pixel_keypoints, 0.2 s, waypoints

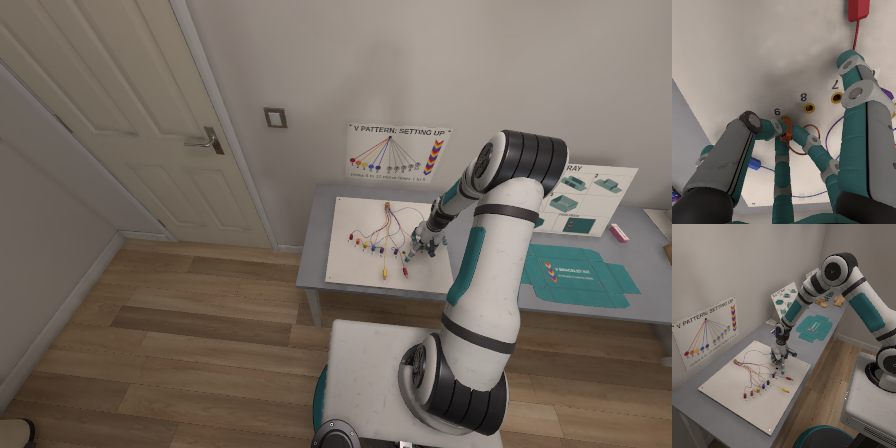R 351 88 996, -1 54 84, -42 -76 49, 8, tips 0 -8 143, 89 -29 146, 10 10 146, -10 9 146, -94 -31 143. Base. Camera 1703, 0 -59 -81

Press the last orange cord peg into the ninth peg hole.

R593511506585536508582530502t500519486i500500500m485483486r516483485l500500500 B500500500
